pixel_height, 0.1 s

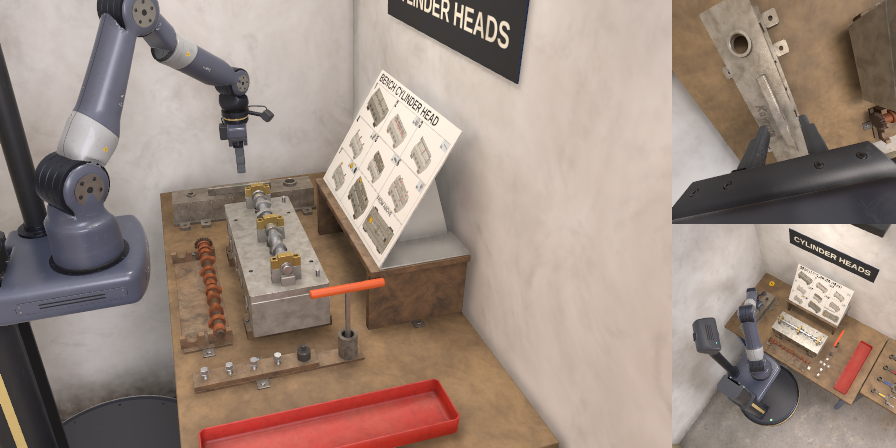R -260 669 1510, 2 100 -1, 15 -1 -99, 44. Base. Camera 793, -1 49 87, 100 1 0

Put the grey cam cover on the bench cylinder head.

R240169103500490502500
